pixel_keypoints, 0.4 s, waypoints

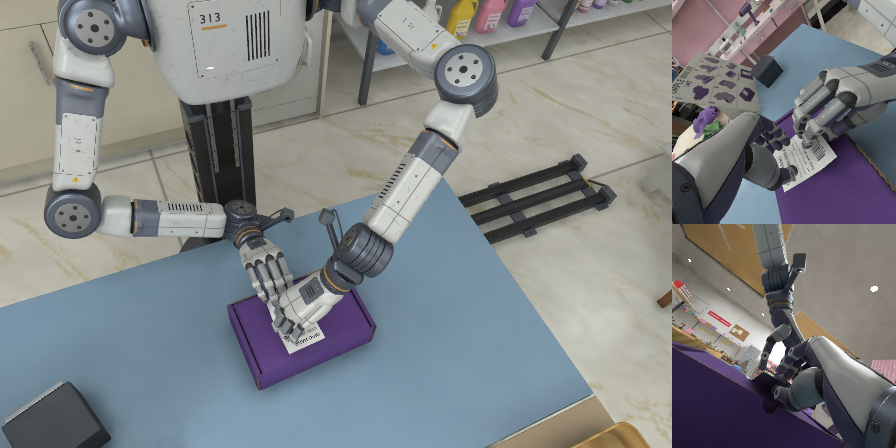R -96 142 1034, 38 91 -13, 25 -24 -94, 17, tips 15 30 124, 21 63 126, 4 62 125, -12 62 122, -28 64 110. L -69 176 1002, -9 57 82, 89 -32 32, 32, tips 14 -24 125, 21 -70 126, 4 -71 126, -12 -71 121, -28 -73 109. Base. Camera 1856, 9 -57 -81

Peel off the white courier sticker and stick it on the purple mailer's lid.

R428523500448609503452606497t500496500i500500500m500500500r500502500l500501500 L465599512476634512449652510t500500500l500500500 B500500500
